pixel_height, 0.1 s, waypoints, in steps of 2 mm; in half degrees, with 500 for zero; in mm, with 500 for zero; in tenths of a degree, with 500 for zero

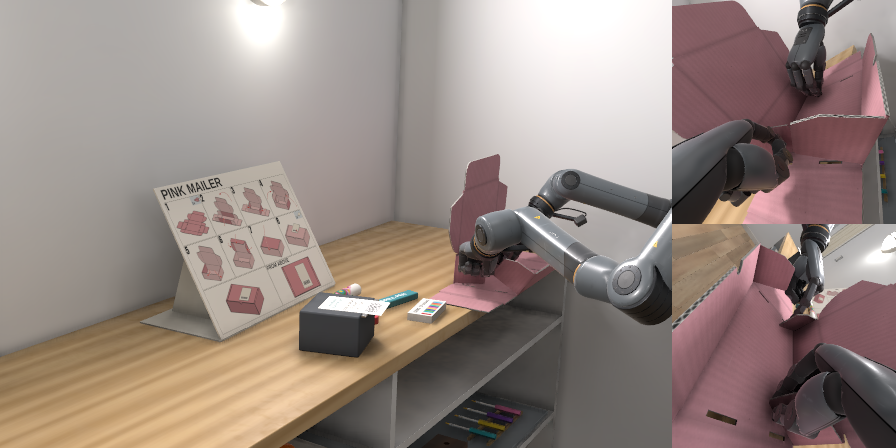R 423 535 2008, -29 93 23, -77 -8 -63, 0, tips 16 39 123, 24 55 124, 6 52 125, -13 50 120. L 318 536 1804, -4 96 27, 14 28 -95, 0, tips 35 -77 94, 29 -103 123, 6 -40 65, -13 -37 59. Base. Camera 1406, 0 22 98, 100 -2 0

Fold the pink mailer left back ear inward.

R506264430499498498500t503519493i499491497m500494497r500500500 L471281435498497500500t500500500i501491497m500501500r500500500
